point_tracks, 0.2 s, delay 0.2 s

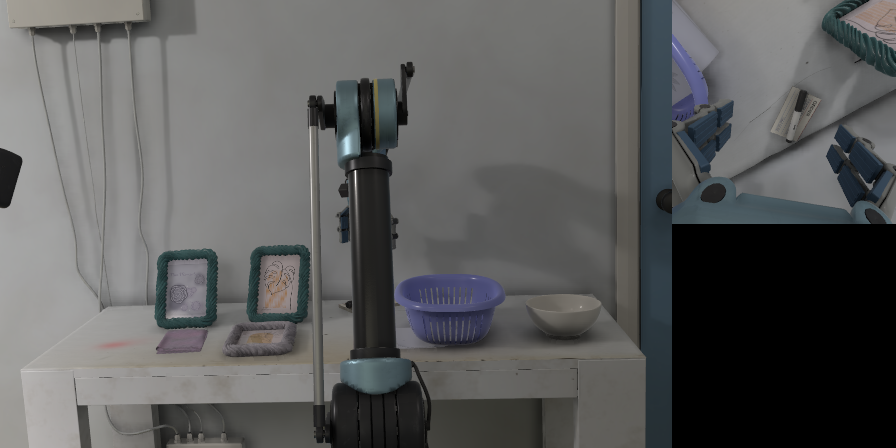R 72 51 2019, 1 98 19, -64 -14 76, 120. Camera 518, -5 -99 -15
0: (365.6, 193.7, 1.997)
1: (386.7, 249.9, 1.966)
2: (346.3, 240.5, 2.072)

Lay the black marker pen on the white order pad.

0: (365.5, 193.1, 1.996)
1: (386.6, 249.3, 1.965)
2: (346.2, 240.0, 2.071)
